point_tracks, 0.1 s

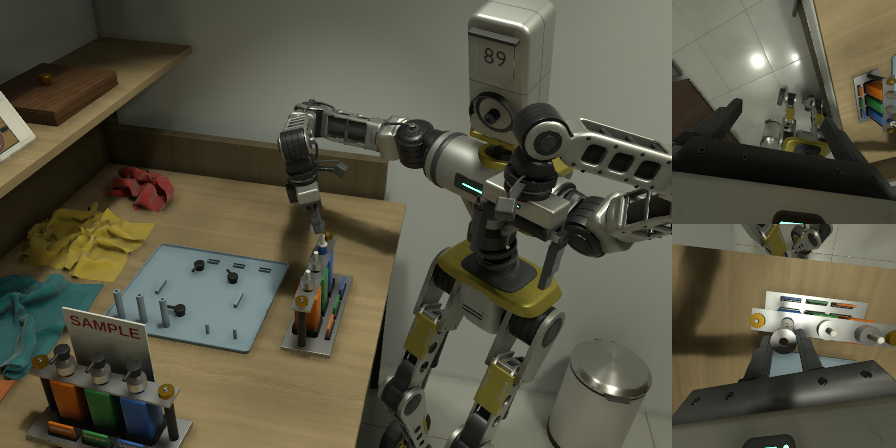R -44 -2 1396, 21 80 57, 14 55 -82, 33. L 258 54 902, -4 83 55, -67 -43 61, 110. Base. Camera 977, 4 -83 -55
0: (303.8, 178.4, 1.327)
1: (314.8, 216.0, 1.417)
2: (317.4, 228.6, 1.374)
10: (525.7, 189.8, 0.836)
11: (473.4, 240.0, 0.942)
12: (547.3, 280.9, 0.863)
base: (0.000, 0.000, 0.000)

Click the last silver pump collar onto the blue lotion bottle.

0: (305.6, 180.5, 1.328)
1: (316.7, 218.7, 1.415)
2: (319.0, 229.6, 1.378)
